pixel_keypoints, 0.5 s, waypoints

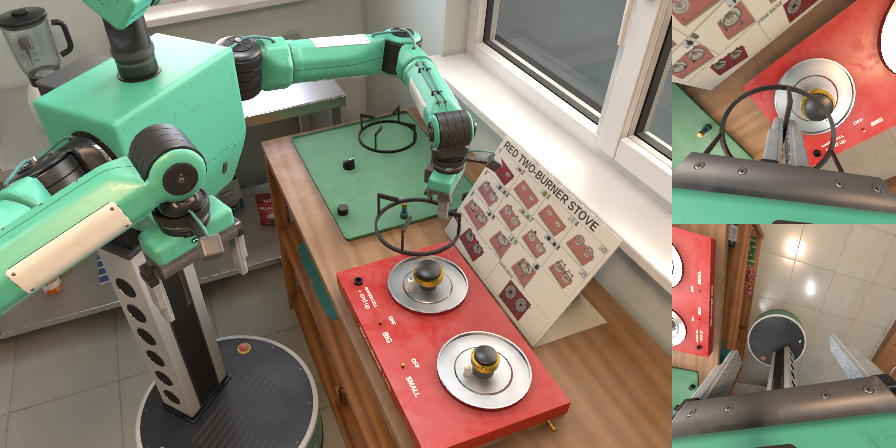R -180 87 798, 5 76 65, -73 48 -49, 110. L 237 -27 1271, 6 76 65, -44 61 -66, 5. Base. Camera 1055, -6 -76 -65

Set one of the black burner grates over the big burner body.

L622477469617546473619537470 B500500500
